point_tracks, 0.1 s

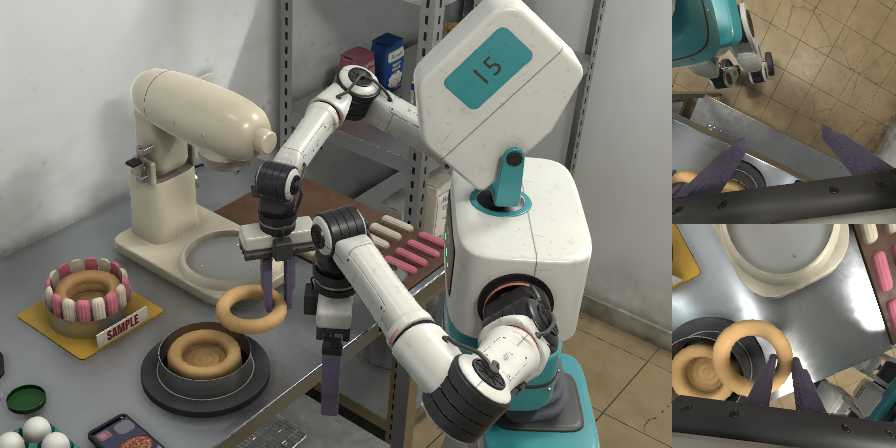R -106 143 1848, -3 84 54, 96 -14 26, 26. L -5 228 1511, -4 84 53, -6 53 -84, 128. Camera 1204, 3 -84 -54
0: (276.9, 247.1, 1.783)
1: (265.0, 303.0, 1.842)
2: (289.3, 299.0, 1.854)
10: (334.4, 310.8, 1.447)
11: (328.4, 408.4, 1.448)
12: (334.3, 343.3, 1.573)

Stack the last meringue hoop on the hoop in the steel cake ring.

0: (254.0, 258.6, 1.751)
1: (242.5, 315.9, 1.808)
2: (266.4, 310.9, 1.823)
10: (334.4, 310.9, 1.446)
11: (328.5, 408.6, 1.448)
12: (334.3, 343.3, 1.573)
